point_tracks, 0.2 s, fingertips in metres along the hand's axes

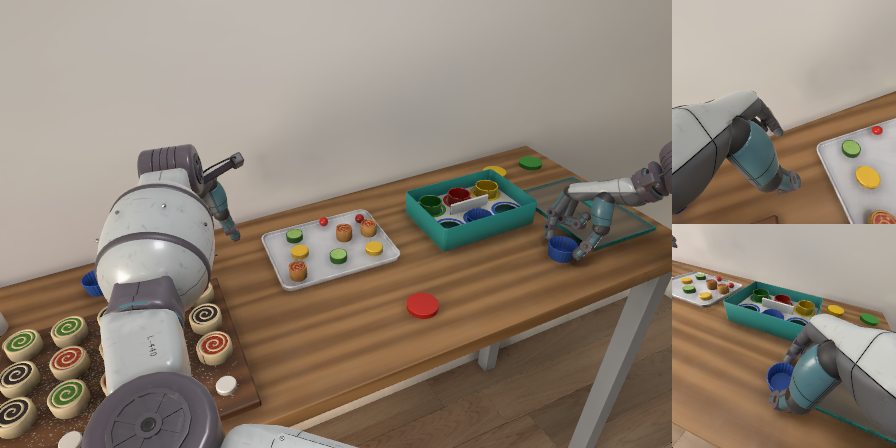R 467 34 1019, -32 86 38, -46 -50 74, 32, tips 21 21 153, 21 93 155, 9 54 85. L -223 -10 1020, 29 66 69, 41 57 -72, 46, tips 21 -12 154, 21 -103 155, 9 -54 92. Camera 676, -5 -81 -58
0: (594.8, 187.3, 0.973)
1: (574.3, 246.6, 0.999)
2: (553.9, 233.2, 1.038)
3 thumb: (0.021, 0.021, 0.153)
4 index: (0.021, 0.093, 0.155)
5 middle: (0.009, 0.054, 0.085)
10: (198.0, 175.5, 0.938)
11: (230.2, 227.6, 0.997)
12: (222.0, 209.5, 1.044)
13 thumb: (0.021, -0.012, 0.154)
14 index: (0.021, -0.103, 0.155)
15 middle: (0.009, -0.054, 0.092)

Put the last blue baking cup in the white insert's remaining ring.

0: (594.8, 187.3, 0.972)
1: (571.4, 244.7, 1.005)
2: (556.8, 235.0, 1.032)
3 thumb: (0.022, 0.026, 0.152)
4 index: (0.023, 0.088, 0.154)
5 middle: (0.009, 0.054, 0.086)
10: (160.6, 184.0, 0.920)
11: (198.7, 233.9, 0.983)
12: (187.5, 216.9, 1.028)
